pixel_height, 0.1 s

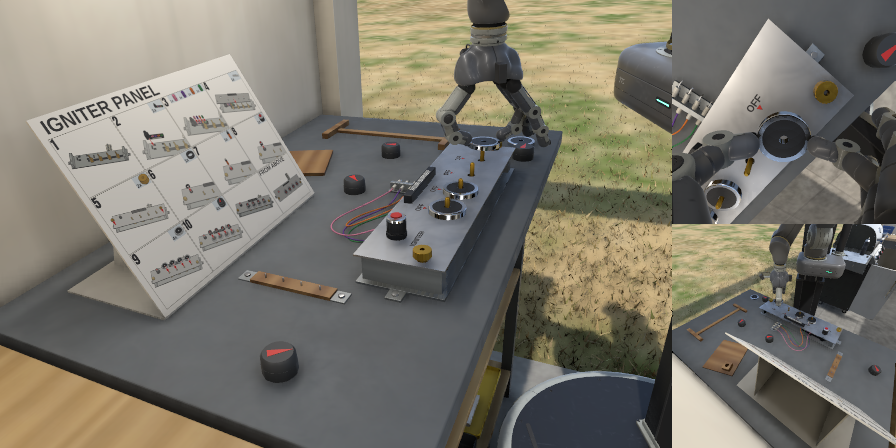R 249 341 960, 1 100 2, 99 -2 15, 47, tips 0 -37 158, 30 100 173, 0 34 161, -30 101 173. Base. Camera 428, -3 46 89, 100 8 0

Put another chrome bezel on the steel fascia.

R483142082502500500485t500504498i500500500m500495498r500500500 B500500500
